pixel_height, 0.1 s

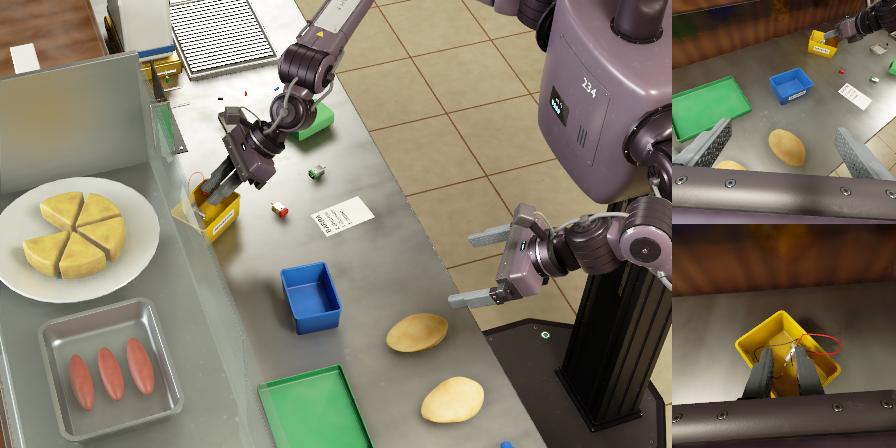R -184 1407 1376, -68 69 -26, -37 0 93, 22. L 224 1250 1071, -75 60 27, 31 -4 95, 110. Camera 1483, 2 73 68, 100 -2 0

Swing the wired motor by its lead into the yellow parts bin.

R219178103500500500507 L468269233500500500500
